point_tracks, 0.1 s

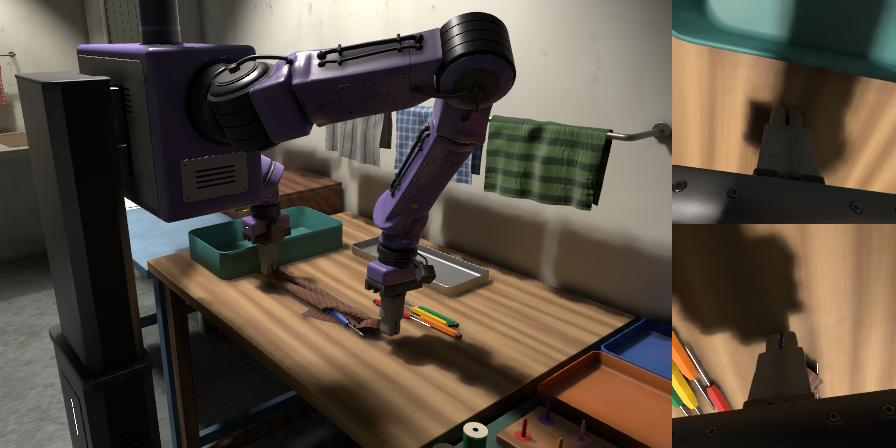R 97 184 1038, -6 96 27, -79 12 -60, 3. L -149 98 1288, 1 95 32, 79 -21 57, 2. Base. Camera 536, -1 -95 -32
0: (395.1, 262.2, 1.006)
1: (393.8, 324.1, 1.045)
2: (384.5, 326.9, 1.032)
10: (265.0, 215.8, 1.249)
11: (272.1, 265.8, 1.295)
12: (263.4, 268.4, 1.282)
base: (0.000, 0.000, 0.000)

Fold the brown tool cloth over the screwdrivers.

0: (392.8, 260.4, 1.014)
1: (391.9, 321.8, 1.053)
2: (382.1, 324.7, 1.039)
10: (265.6, 216.1, 1.247)
11: (272.8, 266.2, 1.293)
12: (263.8, 268.8, 1.279)
